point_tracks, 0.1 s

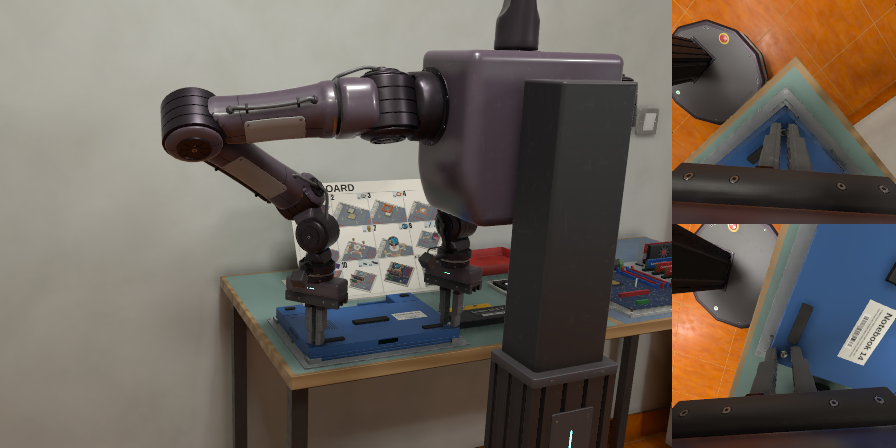R 239 198 1414, -2 97 24, -74 -18 65, 15. L -39 218 1306, -2 97 24, -90 -12 41, 7. Base. Camera 570, 2 -97 -24
0: (452.7, 263.0, 1.385)
1: (456.4, 320.2, 1.402)
2: (442.0, 315.7, 1.425)
10: (315.9, 276.7, 1.277)
11: (308.6, 334.6, 1.311)
12: (321.1, 337.3, 1.300)
base: (0.000, 0.000, 0.000)

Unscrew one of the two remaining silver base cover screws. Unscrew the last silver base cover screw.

0: (452.8, 263.2, 1.385)
1: (457.7, 320.9, 1.400)
2: (440.8, 315.4, 1.428)
10: (315.9, 277.1, 1.277)
11: (305.4, 334.2, 1.315)
12: (324.6, 338.5, 1.296)
